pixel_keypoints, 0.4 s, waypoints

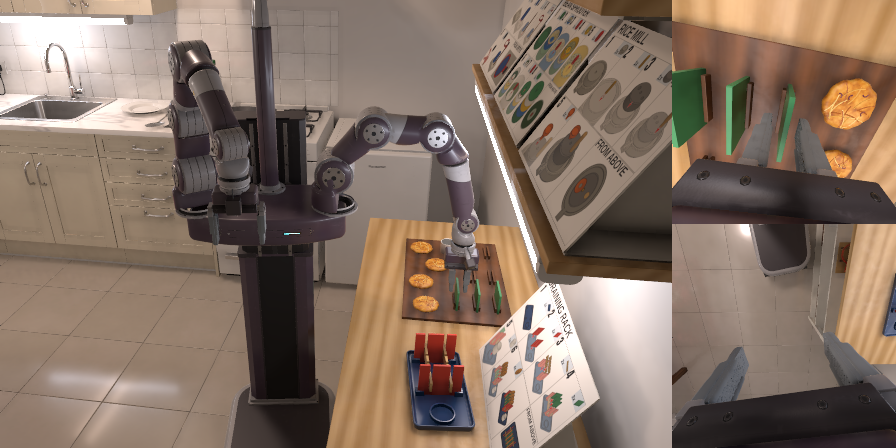R -221 31 1261, 0 89 46, 100 -1 3, 94. L 365 187 1650, 0 89 46, -99 -6 13, 30. Base. Camera 998, 0 -89 -46

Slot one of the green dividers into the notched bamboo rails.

R399447500 L624540500617592499624591501 B500500500
